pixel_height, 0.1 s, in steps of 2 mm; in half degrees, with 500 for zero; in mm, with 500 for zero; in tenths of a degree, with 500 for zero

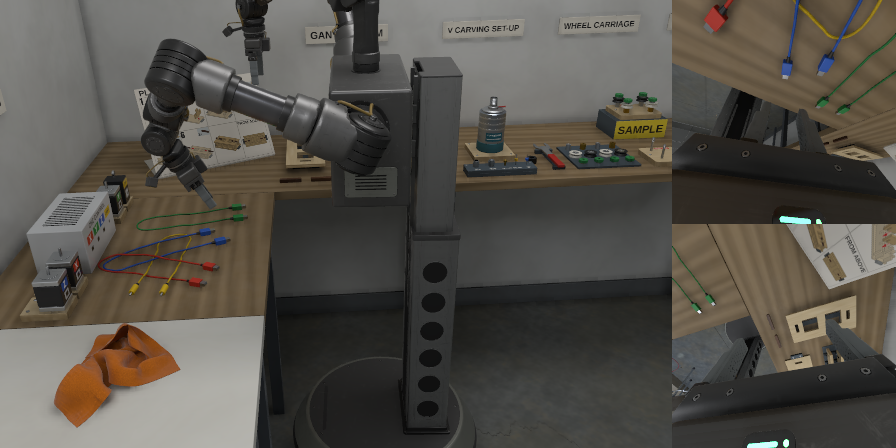R -254 464 1925, 0 100 0, 2 0 100, 110. L -340 657 1439, 41 89 19, -37 -3 93, 37. Base. Camera 1628, -1 45 89, 100 3 0

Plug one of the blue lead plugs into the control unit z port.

R257075582 L206214465500494492500 B500500500
